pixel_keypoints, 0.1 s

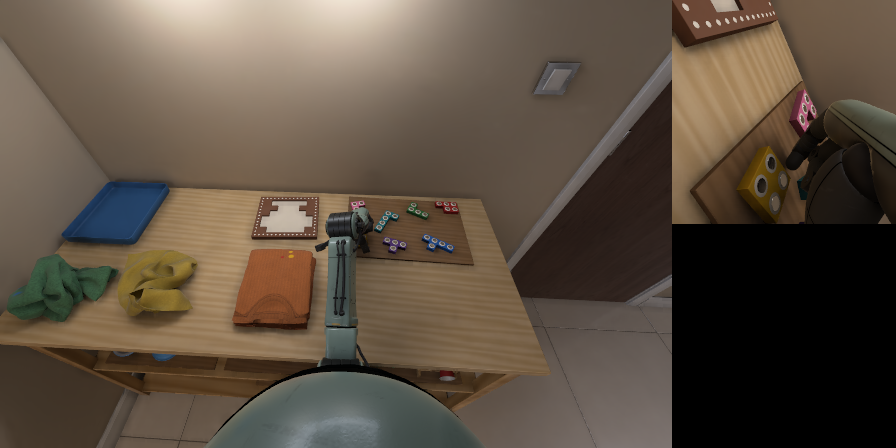R 95 50 946, 45 56 69, -7 -75 66, 40, tips 19 15 141, 19 97 142, 8 52 90, -13 48 80. Base. Camera 765, 0 -66 -75

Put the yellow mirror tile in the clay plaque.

R512492505t500500500i500499499m500500500r501500500 B500500500
